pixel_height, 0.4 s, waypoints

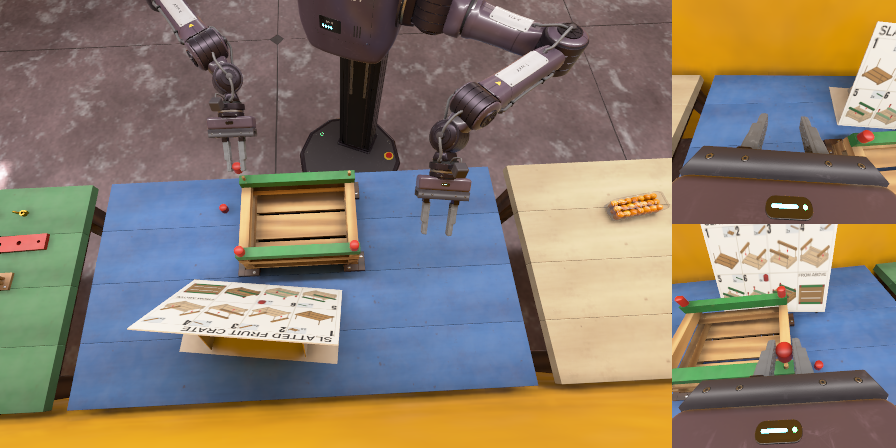R -261 774 447, 4 56 -83, -100 0 -5, 22. L 226 751 267, -6 57 -82, -100 0 8, 46. Base. Camera 975, -1 94 35, 100 1 0

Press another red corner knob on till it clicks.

R239171169500500500478 L435228225500500499500 B500501499
